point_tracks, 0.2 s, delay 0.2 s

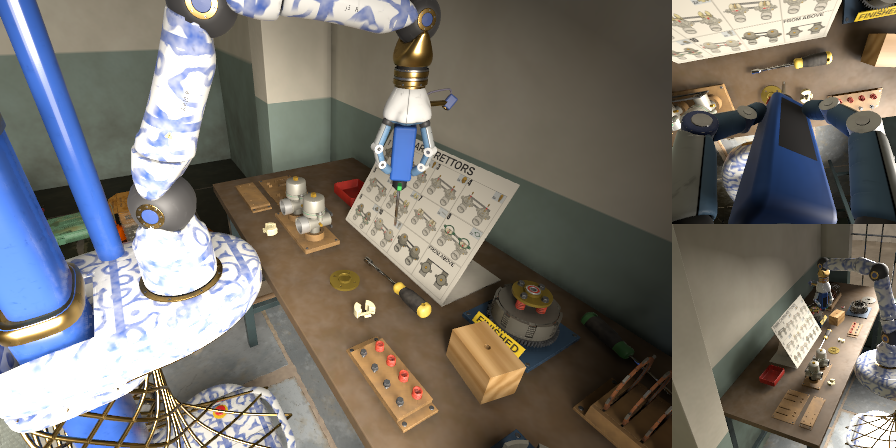R 129 -115 712, 0 86 52, -18 51 -84, 41, tips 0 -27 145, 26 14 145, -26 14 146. Base. Camera 1410, 2 -85 -52
0: (407.1, 101.7, 0.650)
1: (400.9, 158.8, 0.738)
2: (400.1, 170.3, 0.687)
3: (0.000, -0.027, 0.145)
4: (0.026, 0.014, 0.145)
5: (-0.026, 0.014, 0.146)
base: (0.000, 0.000, 0.000)

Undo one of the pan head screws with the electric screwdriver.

0: (395.5, 92.4, 0.674)
1: (390.1, 150.1, 0.756)
2: (389.0, 157.9, 0.717)
3: (0.000, 0.002, 0.129)
4: (-0.013, -0.006, 0.119)
5: (0.013, -0.007, 0.119)
